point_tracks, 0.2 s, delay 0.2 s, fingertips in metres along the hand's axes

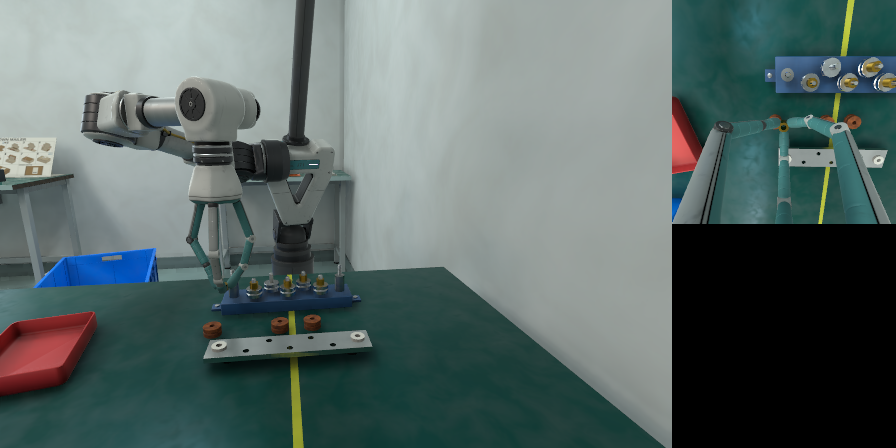R -193 102 624, 0 97 24, 93 9 -36, 11, tips 0 -12 199, 10 6 199, -10 6 199. Base. Camera 329, 0 -97 -24
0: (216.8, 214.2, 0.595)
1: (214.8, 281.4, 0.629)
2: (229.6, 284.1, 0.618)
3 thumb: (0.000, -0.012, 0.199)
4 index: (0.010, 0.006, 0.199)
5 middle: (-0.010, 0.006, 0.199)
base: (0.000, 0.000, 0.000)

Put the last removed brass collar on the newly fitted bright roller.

0: (260.0, 194.9, 0.672)
1: (258.6, 256.1, 0.704)
2: (267.5, 257.4, 0.697)
3 thumb: (0.000, -0.007, 0.197)
4 index: (0.003, 0.002, 0.196)
5 middle: (-0.003, 0.002, 0.196)
